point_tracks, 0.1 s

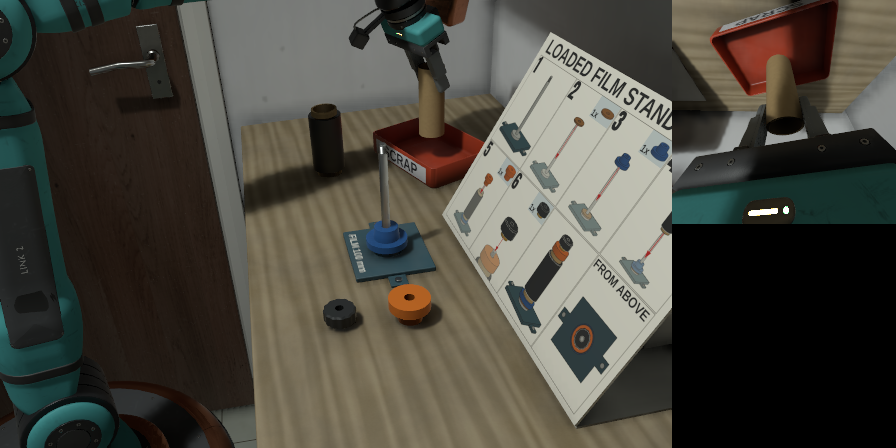R 161 -242 1089, 41 66 63, -48 -43 76, 43. Camera 1391, -8 -85 -53
0: (407.2, 16.5, 1.014)
1: (442.9, 83.3, 1.065)
2: (420.5, 73.6, 1.113)

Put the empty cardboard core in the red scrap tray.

0: (407.9, 35.5, 1.029)
1: (442.4, 100.2, 1.081)
2: (421.6, 90.6, 1.126)
